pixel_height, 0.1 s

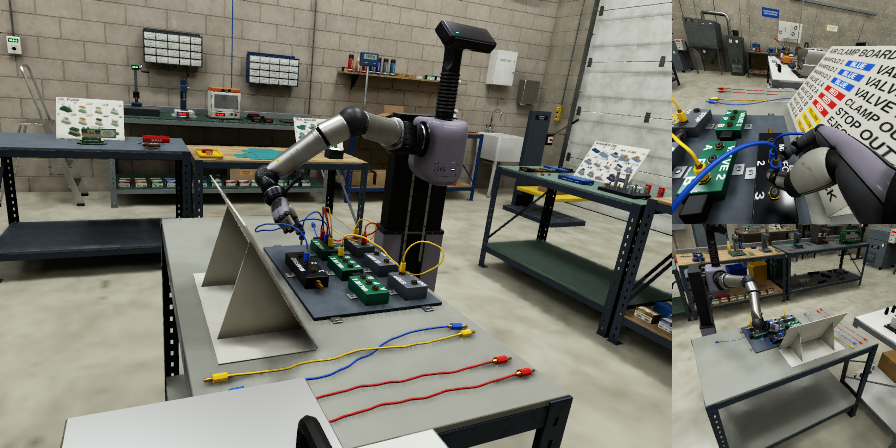R -63 392 1204, 66 74 -8, -13 0 -99, 3, tips 13 29 104, 14 50 105, 5 38 53, -8 36 47. Base. Camera 503, 2 29 96, 100 -8 0

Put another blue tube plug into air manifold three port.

R299233107501500499497t502514495i502487495m500500500r500500500 B500500500
